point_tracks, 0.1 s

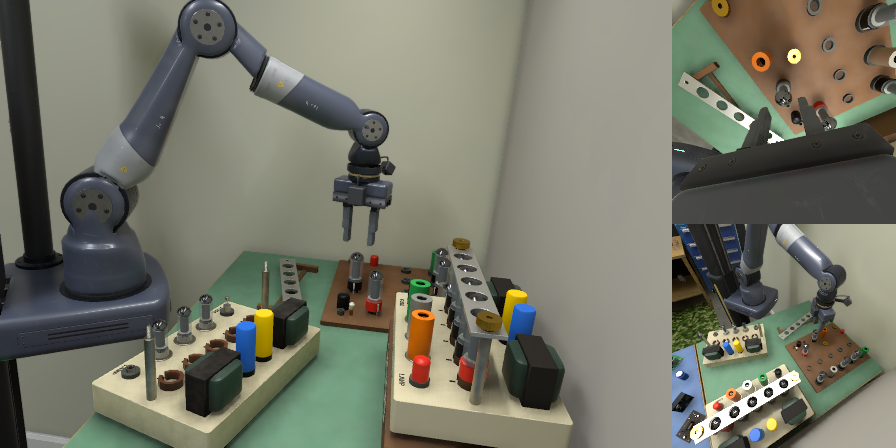R 48 27 1037, -6 96 29, 92 16 -34, 41. Base. Camera 1255, 7 -96 -29
0: (362.7, 179.2, 1.003)
1: (344.3, 233.4, 1.048)
2: (372.1, 238.6, 1.027)
base: (0.000, 0.000, 0.000)

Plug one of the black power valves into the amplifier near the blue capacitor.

0: (362.4, 181.2, 1.004)
1: (344.0, 235.3, 1.049)
2: (371.8, 240.5, 1.028)
